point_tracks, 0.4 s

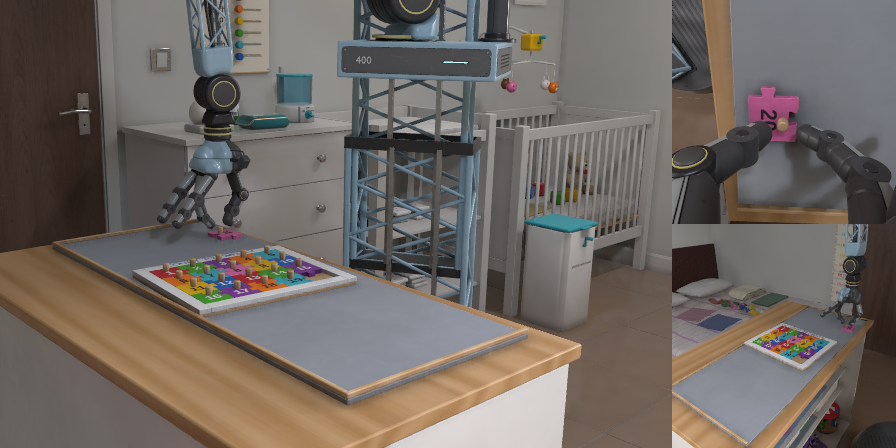R -261 -14 1851, -2 97 23, -74 14 -66, 23, tips 0 -24 176, 30 125 157, 0 22 178, -30 125 157. Base. Camera 480, 1 -97 -24
0: (217.1, 163.5, 1.823)
1: (226.0, 215.4, 1.865)
2: (210.0, 218.0, 1.837)
3: (0.000, -0.024, 0.176)
4: (0.030, 0.125, 0.157)
5: (0.000, 0.022, 0.178)
6: (-0.030, 0.125, 0.157)
base: (0.000, 0.000, 0.000)

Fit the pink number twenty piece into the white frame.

0: (217.6, 168.7, 1.826)
1: (224.4, 220.7, 1.864)
2: (212.6, 222.8, 1.844)
3: (0.000, -0.019, 0.176)
4: (0.030, 0.124, 0.157)
5: (0.000, 0.015, 0.178)
6: (-0.030, 0.125, 0.156)
